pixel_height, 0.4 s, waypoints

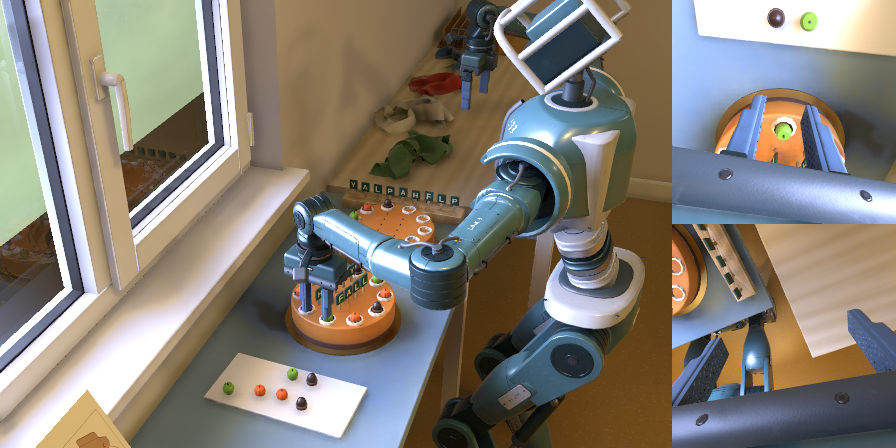R 339 766 1898, 0 100 0, 50 0 87, 110. L -46 933 1250, 0 100 1, -87 -1 49, 34. Base. Camera 1070, -1 51 86, 100 1 0

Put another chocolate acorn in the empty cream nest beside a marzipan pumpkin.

L305344125500500500500
